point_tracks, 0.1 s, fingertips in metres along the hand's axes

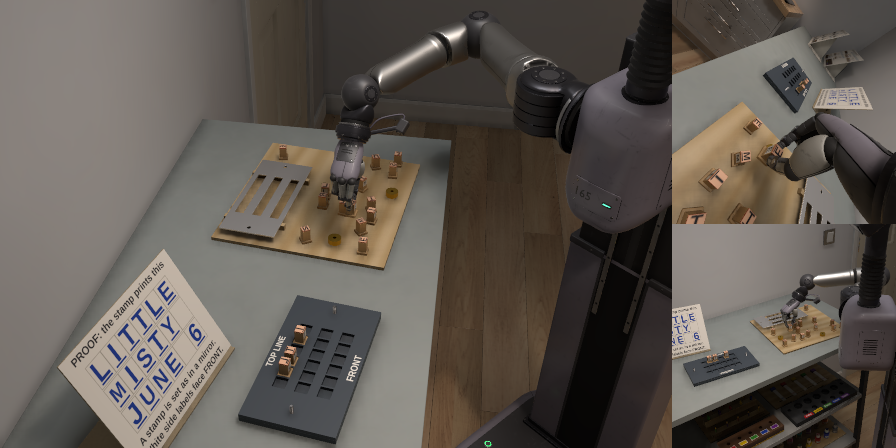R 27 -40 1459, 1 79 61, -31 58 -75, 3, tips 12 28 104, 13 50 105, 6 38 53, -8 36 47. Base. Camera 935, 0 -80 -61
0: (350.1, 146.7, 1.386)
1: (351.6, 198.0, 1.468)
2: (347.8, 205.0, 1.451)
3 thumb: (0.012, 0.028, 0.104)
4 index: (0.013, 0.050, 0.105)
5 middle: (0.006, 0.038, 0.053)
6 ring: (-0.008, 0.036, 0.047)
base: (0.000, 0.000, 0.000)

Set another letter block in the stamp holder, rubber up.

0: (347.2, 169.9, 1.326)
1: (348.3, 222.8, 1.406)
2: (345.1, 229.3, 1.391)
3 thumb: (0.014, 0.041, 0.099)
4 index: (0.015, 0.037, 0.100)
5 middle: (0.006, 0.037, 0.054)
6 ring: (-0.008, 0.035, 0.048)
